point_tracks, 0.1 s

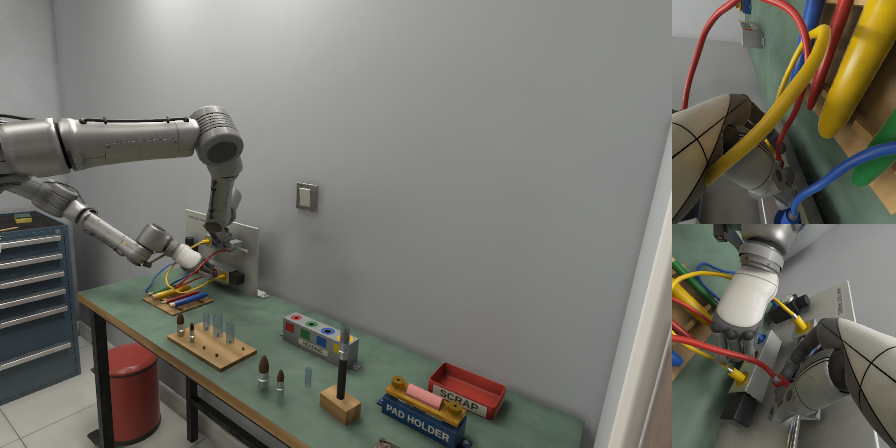R -373 89 1341, 22 84 49, -73 -19 66, 1, tips 18 39 121, 19 63 123, 7 49 68, -11 47 60. L -454 190 1397, 39 56 73, -80 -18 57, 10, tips 17 -32 122, 18 -69 123, 7 -47 80, -11 -43 71. Base. Camera 567, 6 -97 -22
0: (212.6, 219.3, 1.282)
1: (227.4, 249.9, 1.334)
2: (224.1, 248.4, 1.348)
3: (0.018, 0.039, 0.121)
4: (0.019, 0.063, 0.123)
5: (0.007, 0.049, 0.068)
6: (-0.011, 0.047, 0.060)
10: (184.5, 259.6, 1.310)
11: (204.7, 275.3, 1.405)
12: (209.8, 277.5, 1.388)
13: (0.017, -0.032, 0.122)
14: (0.018, -0.069, 0.123)
15: (0.007, -0.047, 0.080)
16: (-0.011, -0.043, 0.071)
base: (0.000, 0.000, 0.000)

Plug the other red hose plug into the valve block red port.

0: (212.5, 219.3, 1.281)
1: (227.3, 249.9, 1.333)
2: (224.1, 248.5, 1.347)
3: (0.017, 0.068, 0.106)
4: (0.025, 0.032, 0.100)
6: (-0.011, 0.046, 0.059)
10: (185.4, 258.2, 1.312)
11: (204.6, 274.3, 1.408)
12: (210.7, 276.6, 1.388)
13: (0.016, -0.029, 0.123)
14: (0.017, -0.072, 0.125)
